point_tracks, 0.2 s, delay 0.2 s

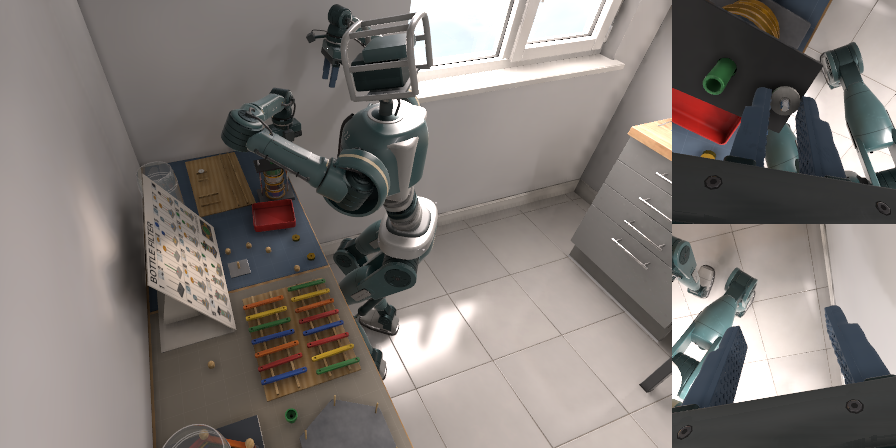R -25 -510 1462, -18 75 63, -35 -65 67, 60. L -172 -233 1413, -2 72 69, 84 -36 40, 20. Base. Camera 979, 2 -72 -69
0: (333.9, 43.8, 1.387)
1: (331.7, 83.5, 1.436)
2: (324.0, 74.1, 1.489)
10: (282.0, 123.5, 1.330)
11: (289.8, 153.0, 1.421)
12: (279.3, 156.5, 1.405)
base: (0.000, 0.000, 0.000)

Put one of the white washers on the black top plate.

10: (282.3, 126.1, 1.336)
11: (289.5, 155.5, 1.427)
12: (280.0, 158.7, 1.412)
